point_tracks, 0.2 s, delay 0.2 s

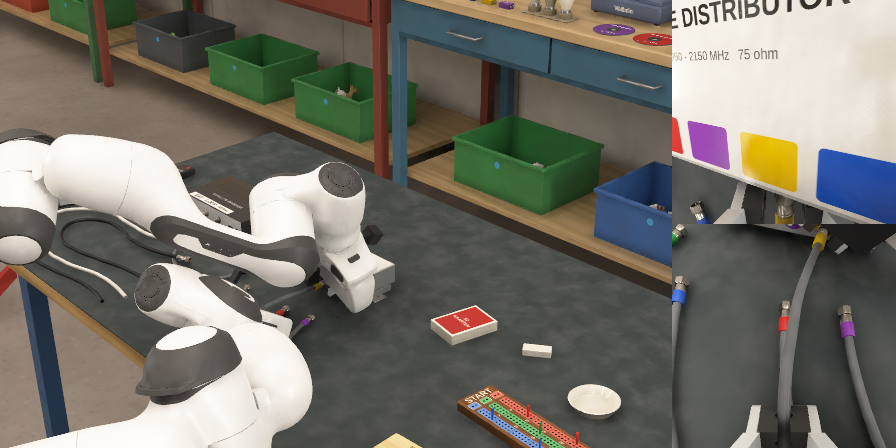R -138 156 1825, 43 23 87, 85 21 -48, 6. L -19 98 1930, -9 59 80, 60 68 -43, 21. Camera 968, -3 -90 -44
0: (211.2, 306.2, 1.720)
1: (243.5, 316.7, 1.831)
2: (256.7, 320.7, 1.818)
10: (330.3, 239.7, 1.834)
11: (331.3, 288.2, 1.922)
12: (317.3, 271.7, 1.939)

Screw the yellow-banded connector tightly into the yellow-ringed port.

0: (211.4, 306.1, 1.721)
1: (244.3, 316.5, 1.831)
2: (256.2, 320.1, 1.820)
10: (322.5, 231.6, 1.846)
11: (331.5, 286.7, 1.920)
12: (316.7, 273.1, 1.943)
